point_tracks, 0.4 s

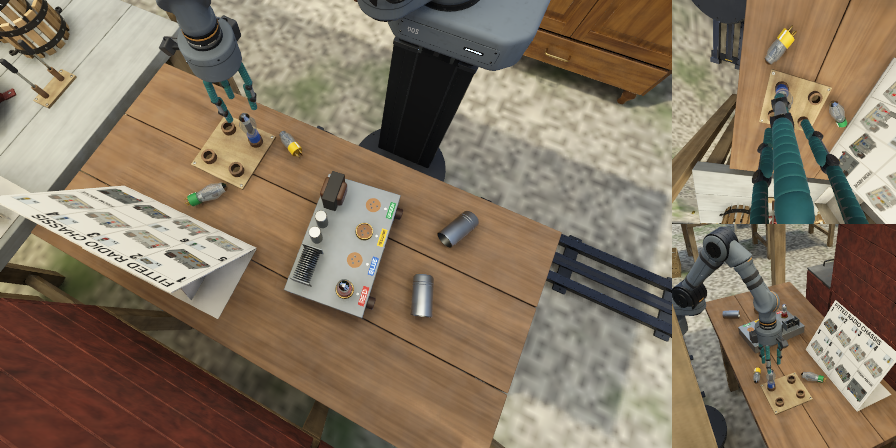R -232 -279 779, 0 27 96, 53 82 -23, 58. Base. Camera 820, -4 -30 -95
0: (218.8, 67.2, 0.663)
1: (228.6, 91.8, 0.787)
2: (243.9, 116.2, 0.770)
base: (0.000, 0.000, 0.000)

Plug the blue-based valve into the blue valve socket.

0: (219.7, 73.0, 0.679)
1: (232.5, 97.2, 0.804)
2: (244.4, 121.7, 0.783)
